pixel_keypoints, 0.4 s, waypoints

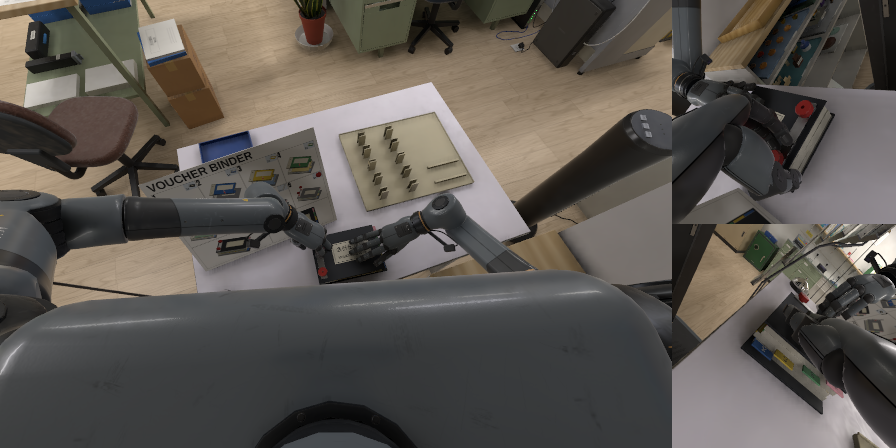R 141 78 804, -25 40 88, -92 18 -35, 26, tips 58 103 74, 33 142 98, 6 151 103, -22 145 97. L -70 70 746, -2 39 92, -95 -28 10, 31, tips 16 -24 123, 26 -70 124, 6 -72 125, -13 -40 67. Base. Head -4 68. Camera 1501, 0 -38 -93

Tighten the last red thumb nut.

R560520509550538506541542515t500500500i499500500m498482515r500500500 L469512503466533500481536505t500500500i500500500m500505500r500500500
